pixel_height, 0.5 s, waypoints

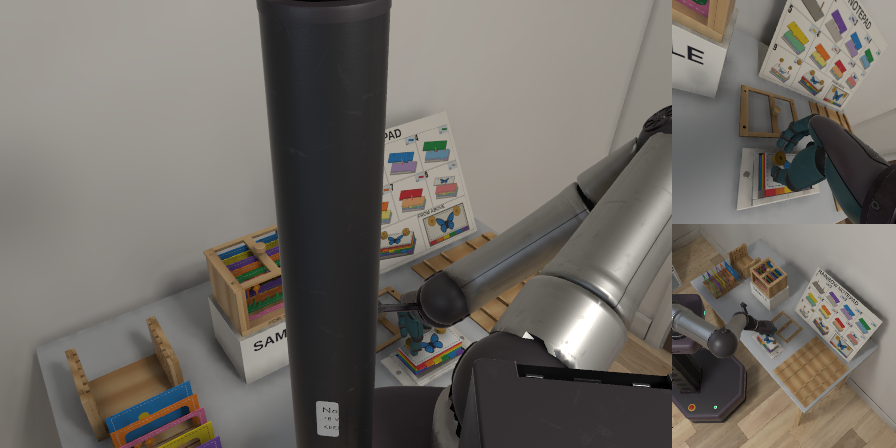R 128 759 715, 0 100 1, -10 -1 100, 29, tips 15 25 125, 24 69 125, 6 69 125, -10 40 66, -21 39 60. Base. Camera 811, -1 57 82, 100 1 0

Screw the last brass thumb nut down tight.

R410340052500501500483t501509500i500491500m500491500r500500500l500500500
